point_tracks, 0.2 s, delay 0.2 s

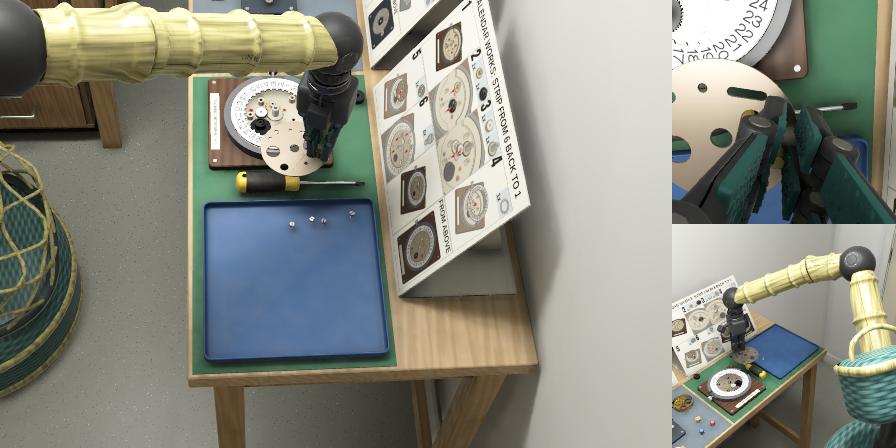R -22 -131 1596, -7 52 85, 95 31 -11, 10. Camera 1396, 7 -53 -85
0: (326.4, 92.4, 1.494)
1: (312.6, 137.4, 1.598)
2: (330.2, 143.0, 1.595)

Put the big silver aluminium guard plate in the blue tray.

0: (344.7, 144.3, 1.455)
1: (333.5, 186.7, 1.559)
2: (343.3, 194.1, 1.554)
